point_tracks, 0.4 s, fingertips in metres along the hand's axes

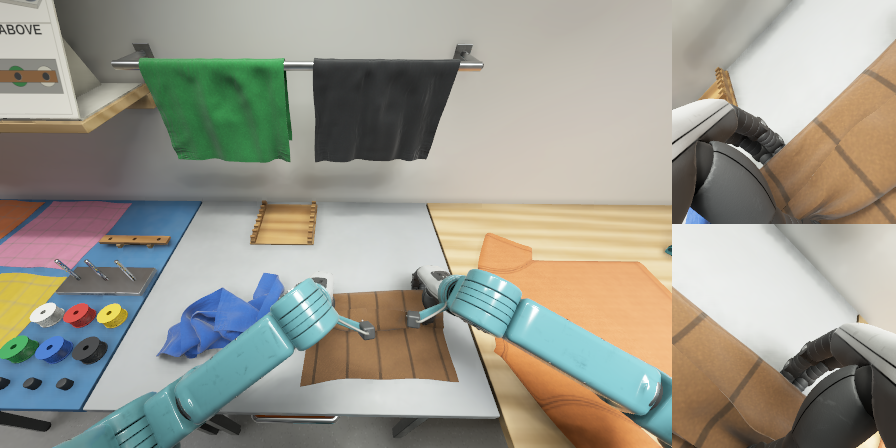R 183 170 556, 0 72 70, 1 -70 72, 58, tips 16 11 125, 21 84 126, 4 85 125. L -24 179 546, 0 71 70, -1 70 -71, 59, tips 15 -12 125, 21 -86 126, 4 -85 125. Base. Head 0 45. Camera 1289, 0 -71 -71
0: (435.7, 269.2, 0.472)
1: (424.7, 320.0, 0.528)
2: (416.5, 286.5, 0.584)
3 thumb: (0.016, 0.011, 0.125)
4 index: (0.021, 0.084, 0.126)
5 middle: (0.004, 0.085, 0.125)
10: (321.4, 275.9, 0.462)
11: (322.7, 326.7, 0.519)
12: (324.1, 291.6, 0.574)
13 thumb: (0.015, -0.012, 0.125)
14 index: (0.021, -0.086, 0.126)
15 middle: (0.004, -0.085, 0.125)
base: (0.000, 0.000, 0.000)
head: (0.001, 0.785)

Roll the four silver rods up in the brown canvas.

0: (435.8, 269.3, 0.472)
1: (424.7, 319.5, 0.529)
2: (416.7, 287.1, 0.583)
3 thumb: (0.016, 0.013, 0.125)
4 index: (0.021, 0.083, 0.126)
5 middle: (0.004, 0.084, 0.125)
10: (321.4, 276.0, 0.462)
11: (322.8, 322.9, 0.524)
12: (324.0, 294.8, 0.569)
13 thumb: (0.015, -0.014, 0.125)
14 index: (0.021, -0.083, 0.126)
15 middle: (0.004, -0.083, 0.125)
head: (0.003, 0.784)
